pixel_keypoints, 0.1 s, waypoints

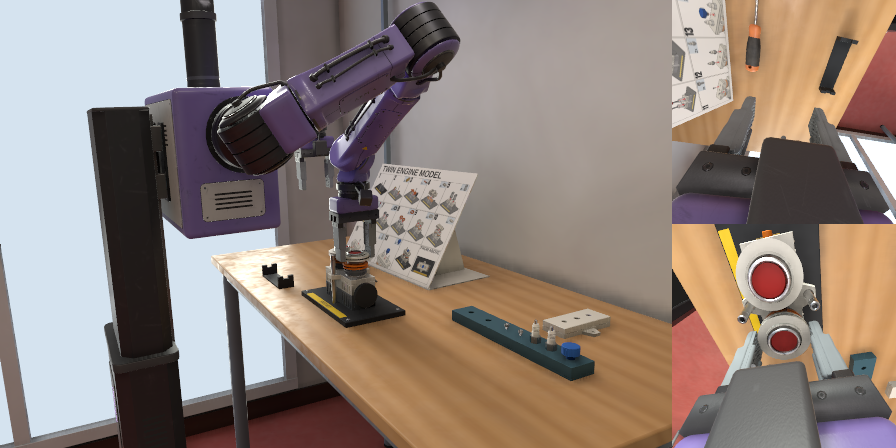R 41 62 1182, 4 98 19, 91 -11 40, 58. L -52 -105 1456, 4 98 20, -90 12 -41, 66. Base. Camera 416, -4 -98 -19

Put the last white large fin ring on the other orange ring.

R516464501504550502532543499 L477370500464441500494437500 B499500500
